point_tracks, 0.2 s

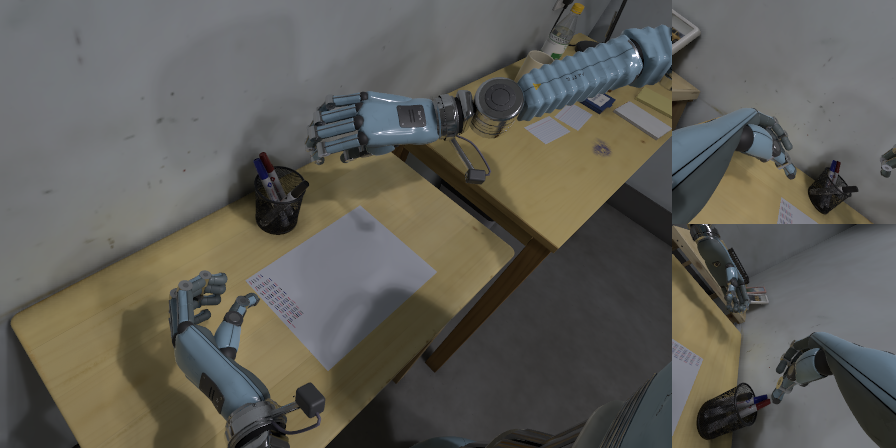R -2 -108 682, -56 24 79, -82 -1 -58, 34, tips 16 65 127, 25 114 127, 6 115 127, -11 115 123, -28 117 107. L -135 93 573, 31 -48 82, 91 41 -10, 30, tips 16 -66 127, 25 -113 128, 7 -112 127, -11 -113 123, -27 -115 106. Camera 665, 18 -62 -76
0: (383.8, 121.0, 0.587)
1: (347.7, 155.5, 0.698)
2: (319.6, 152.0, 0.667)
3: (0.016, 0.065, 0.127)
4: (0.025, 0.114, 0.127)
5: (0.006, 0.115, 0.127)
6: (-0.011, 0.115, 0.123)
7: (-0.028, 0.117, 0.107)
10: (176.8, 361.3, 0.474)
11: (249.2, 301.9, 0.570)
12: (215.5, 285.6, 0.576)
13: (0.016, -0.066, 0.127)
14: (0.025, -0.113, 0.128)
15: (0.007, -0.112, 0.127)
16: (-0.011, -0.113, 0.123)
17: (-0.027, -0.115, 0.106)

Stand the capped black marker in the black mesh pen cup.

0: (384.7, 121.0, 0.588)
1: (348.7, 155.6, 0.699)
2: (320.7, 152.3, 0.668)
3: (0.016, 0.063, 0.127)
6: (-0.011, 0.114, 0.123)
7: (-0.028, 0.117, 0.106)
10: (176.6, 361.6, 0.474)
11: (248.8, 301.9, 0.570)
12: (215.5, 285.9, 0.575)
17: (-0.027, -0.115, 0.107)
